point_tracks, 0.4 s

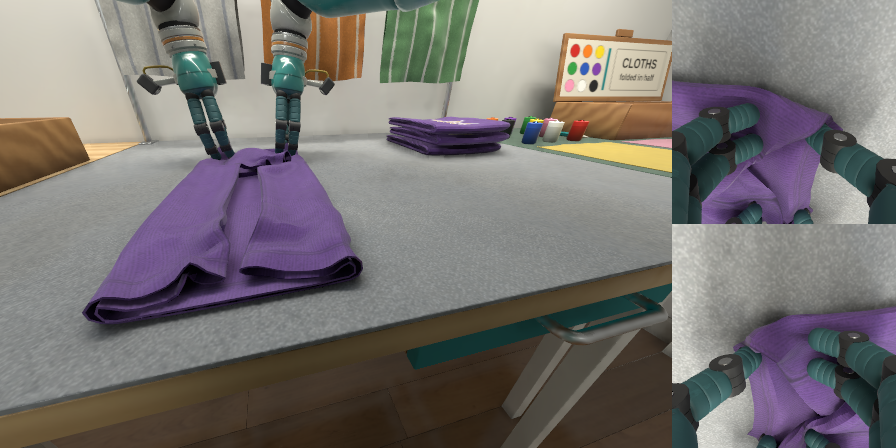R -101 -151 472, -13 91 39, 26 41 -88, 31, tips 0 -24 145, 12 24 146, -12 23 146. L -208 -138 446, 16 87 46, -26 -41 87, 28, tips 0 23 146, 12 -24 146, -12 -22 147. Base. Head -15 28. Camera 887, 0 -88 -47
0: (287.2, 75.6, 0.425)
1: (282.8, 144.3, 0.494)
2: (284.7, 147.6, 0.449)
3: (0.000, -0.024, 0.145)
4: (0.012, 0.024, 0.146)
5: (-0.012, 0.023, 0.146)
10: (194.7, 73.5, 0.390)
11: (224.6, 146.8, 0.467)
12: (220.8, 150.4, 0.424)
13: (0.000, 0.023, 0.146)
14: (0.012, -0.024, 0.146)
15: (-0.012, -0.022, 0.147)
base: (0.000, 0.000, 0.000)
head: (-0.263, 0.489)

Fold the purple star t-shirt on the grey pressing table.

0: (287.9, 78.0, 0.424)
1: (283.5, 147.0, 0.487)
2: (285.0, 149.6, 0.453)
3: (0.000, -0.016, 0.146)
4: (0.012, 0.018, 0.146)
5: (-0.012, 0.017, 0.146)
10: (194.1, 75.2, 0.388)
11: (223.9, 148.9, 0.459)
12: (221.1, 151.7, 0.428)
13: (0.000, 0.015, 0.146)
14: (0.012, -0.018, 0.147)
15: (-0.012, -0.014, 0.147)
